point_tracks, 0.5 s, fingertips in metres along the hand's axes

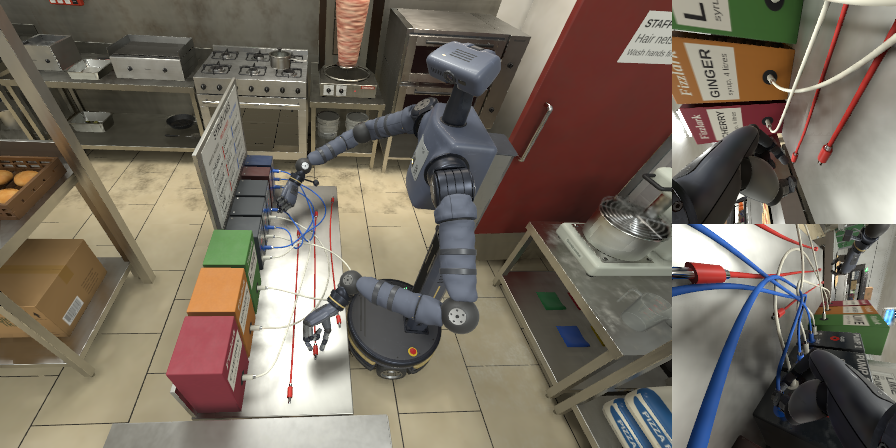R -257 -69 1412, -73 52 45, 16 76 -63, 0, tips 21 41 122, 17 58 125, 7 45 62, -10 42 56, -22 42 51. L -60 371 946, -1 100 -4, 100 1 7, 9, tips 15 -30 125, 15 -64 125, 6 -43 74, -10 -40 66, -21 -39 60. Base. Camera 1002, 6 -71 -70
0: (295.9, 192.8, 1.358)
1: (278.0, 206.2, 1.418)
2: (278.2, 209.5, 1.406)
3 thumb: (0.021, 0.041, 0.122)
4 index: (0.017, 0.058, 0.125)
5 middle: (0.007, 0.045, 0.062)
6 ring: (-0.010, 0.042, 0.056)
7 little: (-0.022, 0.042, 0.051)
10: (315.7, 305.4, 0.951)
11: (319.9, 345.4, 0.947)
12: (310.4, 345.5, 0.945)
13 thumb: (0.015, -0.030, 0.125)
14 index: (0.015, -0.064, 0.125)
15 middle: (0.006, -0.043, 0.074)
16 ring: (-0.010, -0.040, 0.066)
17 little: (-0.021, -0.039, 0.060)
base: (0.000, 0.000, 0.000)

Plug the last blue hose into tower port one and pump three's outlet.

0: (291.6, 191.7, 1.362)
1: (273.4, 204.7, 1.420)
2: (273.6, 208.0, 1.408)
3 thumb: (0.021, 0.073, 0.104)
4 index: (0.024, 0.020, 0.102)
6 ring: (-0.010, 0.043, 0.056)
7 little: (-0.021, 0.041, 0.051)
10: (314.2, 305.5, 0.953)
11: (318.6, 345.5, 0.949)
12: (309.1, 345.6, 0.947)
13 thumb: (0.015, -0.030, 0.124)
